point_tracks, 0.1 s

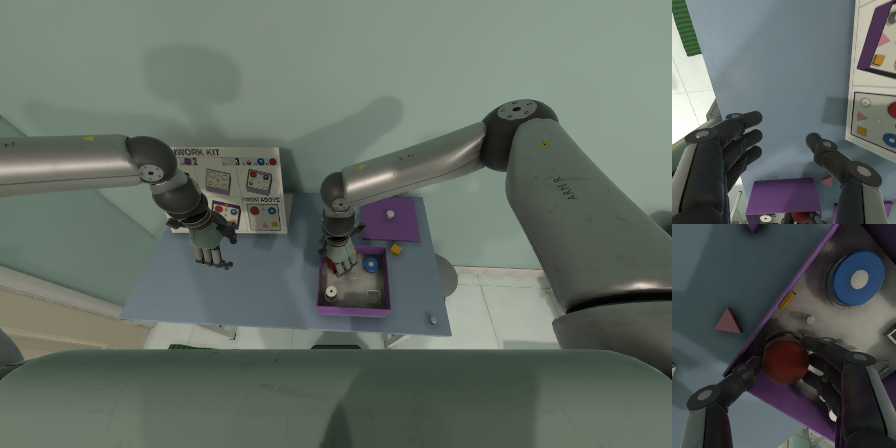R -2 110 701, -3 53 85, 64 66 -39, 51, tips 0 -33 145, 23 27 146, 0 35 147, -23 27 146. L -300 73 631, 1 56 83, 21 -81 55, 49, tips 0 34 145, 23 -33 146, 0 -33 147, -23 -33 147. Base. Head 0 56. Camera 1502, 0 -56 -83
0: (335.7, 241.2, 0.599)
1: (327.1, 251.0, 0.715)
2: (342.1, 267.8, 0.688)
3: (0.000, -0.033, 0.145)
4: (0.023, 0.027, 0.146)
5: (0.000, 0.035, 0.147)
6: (-0.023, 0.027, 0.146)
10: (205.0, 225.4, 0.532)
11: (231.6, 238.9, 0.650)
12: (219.7, 260.9, 0.612)
13: (0.000, 0.034, 0.145)
14: (0.023, -0.033, 0.146)
15: (0.000, -0.033, 0.147)
16: (-0.023, -0.033, 0.147)
base: (0.000, 0.000, 0.000)
head: (0.000, 0.977)

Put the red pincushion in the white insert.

0: (335.5, 242.7, 0.603)
1: (328.4, 253.9, 0.716)
2: (340.1, 267.1, 0.695)
3: (0.000, -0.025, 0.143)
4: (0.023, 0.025, 0.146)
5: (0.000, 0.025, 0.146)
6: (-0.023, 0.025, 0.146)
10: (205.0, 225.5, 0.532)
11: (231.6, 238.8, 0.650)
12: (219.6, 261.1, 0.612)
15: (0.000, -0.032, 0.147)
16: (-0.023, -0.032, 0.147)
